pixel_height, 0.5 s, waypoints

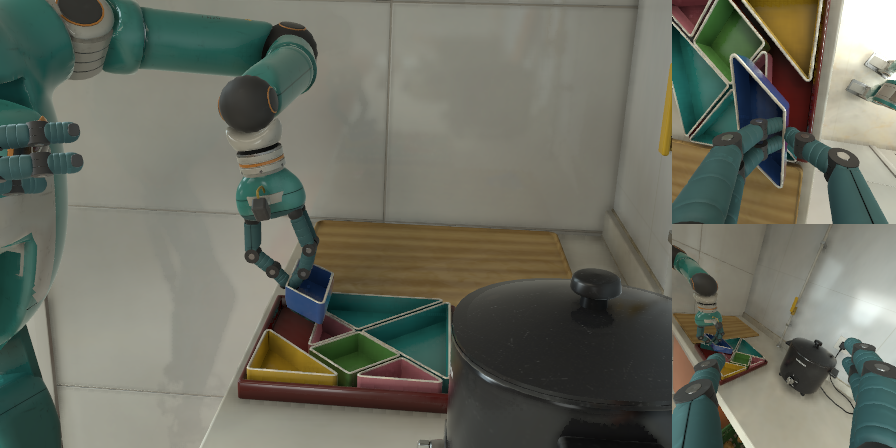R -235 183 672, 87 7 48, 46 -42 -78, 126, tips 0 -75 146, 12 74 147, -12 74 147. L -56 433 1056, 22 98 -3, -97 22 12, 0, tips 0 8 144, 12 -7 146, -12 -7 146. Base. Camera 521, 0 32 95, 100 -1 0

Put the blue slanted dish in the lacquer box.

R042167338 L269286078502500500500t500472483i500522488m500524486 B500500500
